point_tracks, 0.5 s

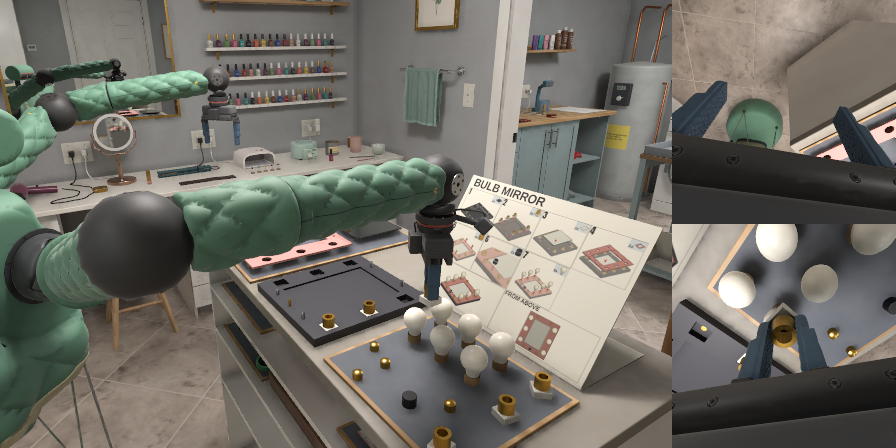R 177 121 889, 2 94 34, -3 34 -94, 24. L -401 -294 1685, 1 94 35, 94 11 -32, 110. Base. Camera 552, -2 -94 -35
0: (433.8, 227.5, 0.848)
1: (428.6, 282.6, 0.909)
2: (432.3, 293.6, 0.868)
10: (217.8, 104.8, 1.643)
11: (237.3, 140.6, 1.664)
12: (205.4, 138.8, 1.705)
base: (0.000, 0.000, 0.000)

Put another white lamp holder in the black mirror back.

0: (412.8, 208.2, 0.963)
1: (409.4, 258.9, 1.021)
2: (411.3, 266.1, 0.988)
10: (217.9, 104.9, 1.643)
11: (237.4, 140.6, 1.664)
12: (205.5, 138.9, 1.706)
